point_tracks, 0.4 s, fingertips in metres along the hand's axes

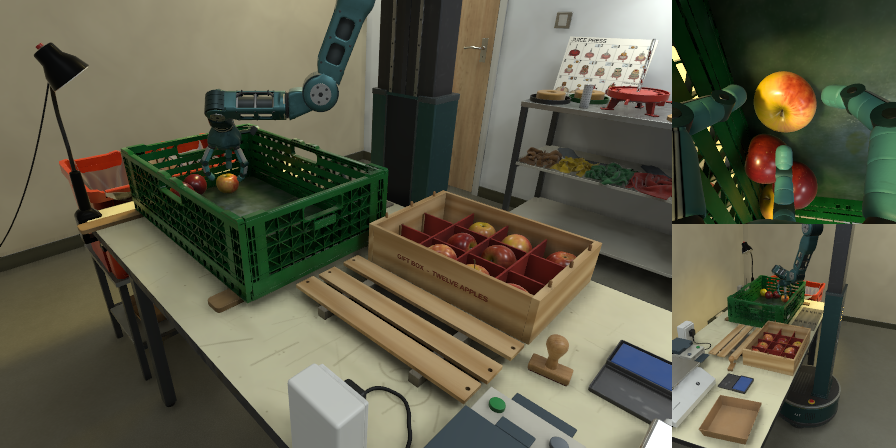R -328 -155 1286, -9 82 57, 8 58 -81, 76, tips 0 -47 153, 40 23 153, -40 23 153. Base. Camera 532, 0 -89 -45
0: (223.4, 134.0, 1.217)
1: (227.8, 163.8, 1.325)
2: (223.7, 179.3, 1.247)
3 thumb: (0.000, -0.047, 0.153)
4 index: (0.040, 0.023, 0.153)
5 middle: (-0.040, 0.023, 0.153)
base: (0.000, 0.000, 0.000)

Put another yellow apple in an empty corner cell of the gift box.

0: (223.8, 141.0, 1.229)
1: (228.0, 169.9, 1.337)
2: (223.9, 185.7, 1.259)
4 index: (0.040, 0.023, 0.152)
